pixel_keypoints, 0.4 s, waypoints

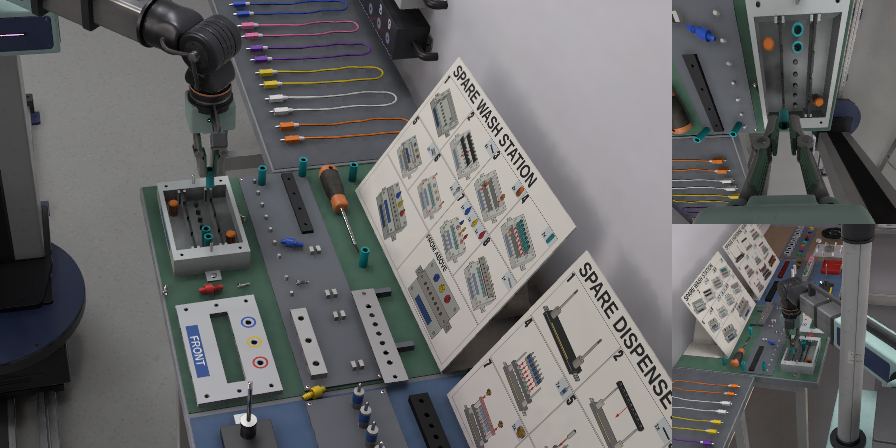R -204 -95 1646, -9 74 67, -96 11 -25, 13. Base. Camera 1137, 9 -74 -66

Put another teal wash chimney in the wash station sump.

R368382476377469477359472477 B501500500
